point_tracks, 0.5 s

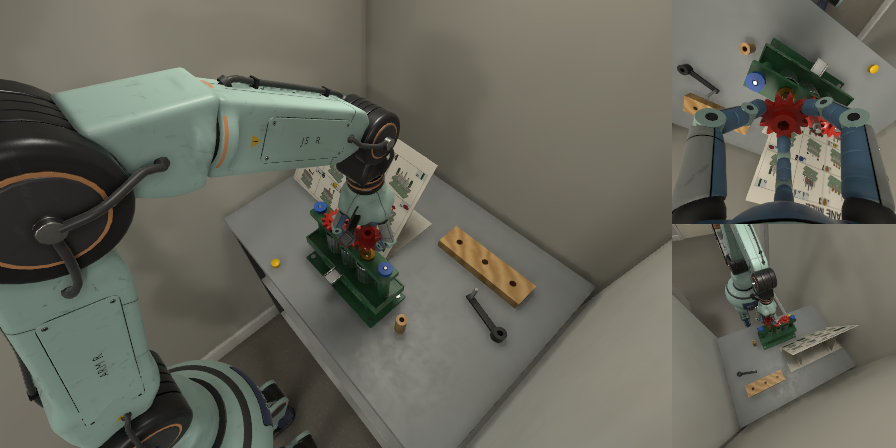R 61 21 657, 10 58 81, -62 -60 51, 45, tips 0 -31 146, 27 15 145, -26 15 145. Base. Camera 1659, -7 -57 -82
0: (365.0, 193.0, 0.560)
1: (378.3, 244.5, 0.640)
2: (355.8, 223.7, 0.674)
3: (0.000, -0.031, 0.146)
4: (0.027, 0.015, 0.145)
5: (-0.026, 0.015, 0.145)
base: (0.000, 0.000, 0.000)

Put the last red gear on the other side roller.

0: (364.8, 202.7, 0.580)
1: (375.5, 248.9, 0.664)
2: (358.4, 233.1, 0.689)
3: (0.000, -0.018, 0.141)
4: (0.011, 0.006, 0.139)
5: (-0.011, 0.006, 0.139)
